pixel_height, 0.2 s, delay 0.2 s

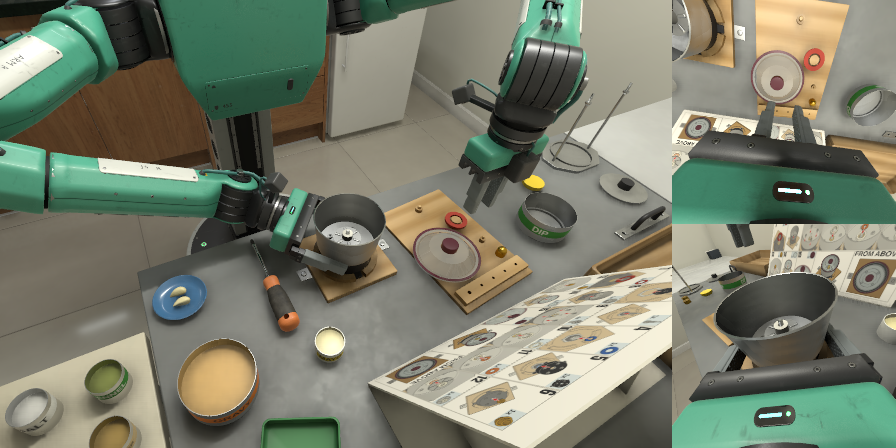R 47 500 415, 94 26 -22, -23 1 -97, 105. L 254 401 427, 0 100 0, 89 0 46, 27. Base. Camera 550, 4 74 67, 100 -6 0

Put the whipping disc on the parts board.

R346241050499500501491 L419200150500500500500 B500500500
